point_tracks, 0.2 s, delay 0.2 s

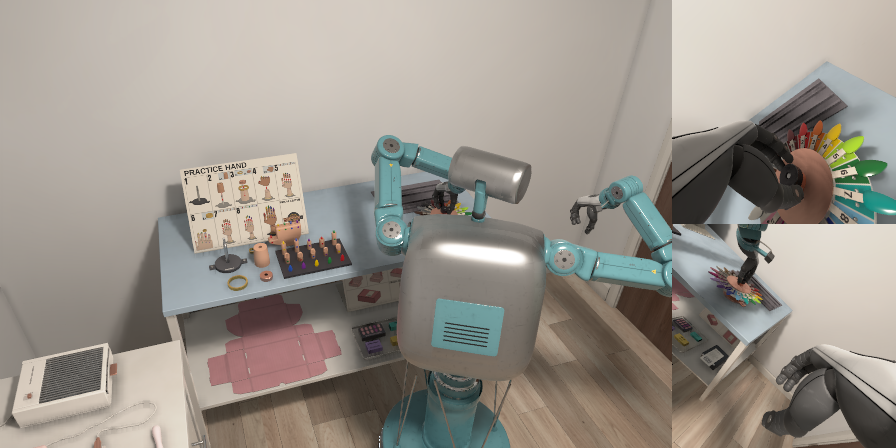R 801 4 1785, 2 82 57, -30 -54 78, 40, tips 15 20 125, 24 75 125, 7 74 125. L 399 -59 2011, 3 81 59, 54 48 -69, 31, tips 15 -23 124, 24 -69 125, 6 -69 125. Base. Camera 1221, -2 -81 -58
0: (590.2, 193.0, 1.716)
1: (587.2, 229.4, 1.761)
2: (575.2, 219.4, 1.808)
3: (0.015, 0.020, 0.125)
4: (0.024, 0.075, 0.125)
5: (0.007, 0.074, 0.125)
10: (446.9, 178.8, 1.941)
11: (448.6, 210.1, 1.994)
12: (439.2, 203.7, 2.029)
13: (0.015, -0.023, 0.124)
14: (0.024, -0.069, 0.125)
15: (0.006, -0.069, 0.125)
base: (0.000, 0.000, 0.000)

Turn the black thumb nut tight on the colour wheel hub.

3: (0.015, 0.019, 0.125)
4: (0.024, 0.074, 0.126)
10: (447.2, 178.9, 1.940)
11: (450.1, 208.7, 2.001)
12: (437.5, 205.4, 2.020)
13: (0.015, -0.025, 0.124)
15: (0.006, -0.068, 0.125)
